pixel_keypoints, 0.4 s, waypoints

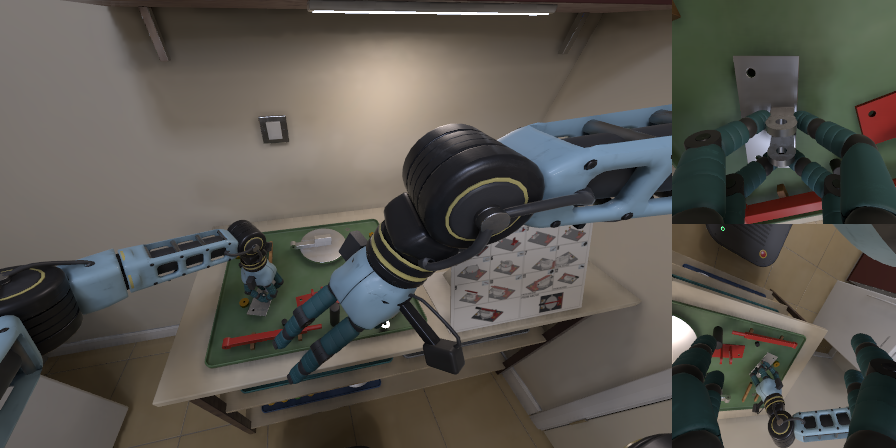R 0 132 282, -39 72 57, -74 12 -66, 112, tips 19 -66 131, 19 66 131, -19 66 131, -19 -66 131. L -201 199 647, 0 76 65, 99 8 -10, 16, tips 19 14 130, 19 -18 131, -19 -5 130, -19 5 130. Base. Head -7 41. Camera 1441, 0 -76 -66

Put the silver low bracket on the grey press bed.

R548569498t500500500i500500500m500500500r500500500 L397539400415584416407584410t500480491i500531484m500527482r500473482
